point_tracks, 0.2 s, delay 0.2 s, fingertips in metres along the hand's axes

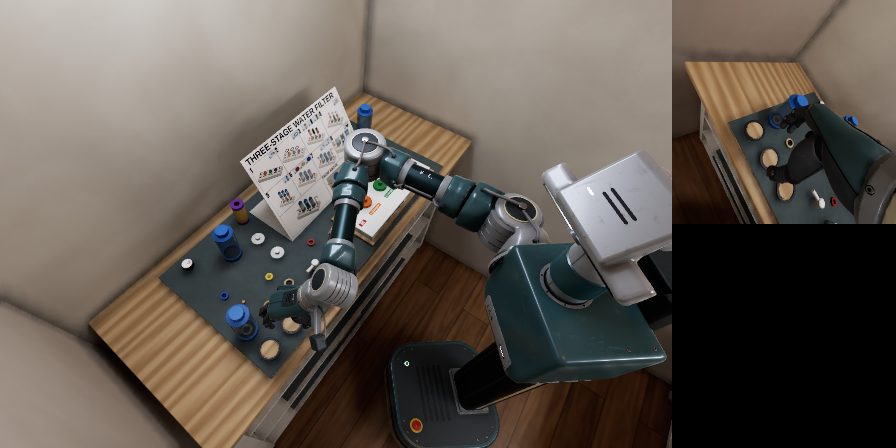R -110 232 816, 0 57 82, -100 -7 5, 64, tips 15 7 124, 24 87 126, 6 87 125, -10 40 66, -21 39 60. Base. Camera 954, 0 -57 -82
0: (281.5, 302.6, 0.718)
1: (305.8, 323.9, 0.814)
2: (270.0, 320.8, 0.818)
3 thumb: (0.015, 0.007, 0.124)
4 index: (0.024, 0.087, 0.126)
5 middle: (0.006, 0.087, 0.125)
6 ring: (-0.010, 0.040, 0.066)
7 little: (-0.021, 0.039, 0.060)
base: (0.000, 0.000, 0.000)

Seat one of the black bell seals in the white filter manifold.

0: (281.3, 298.5, 0.799)
1: (303.7, 318.9, 0.895)
2: (270.6, 315.0, 0.900)
3 thumb: (0.015, 0.006, 0.124)
5 middle: (0.006, 0.088, 0.125)
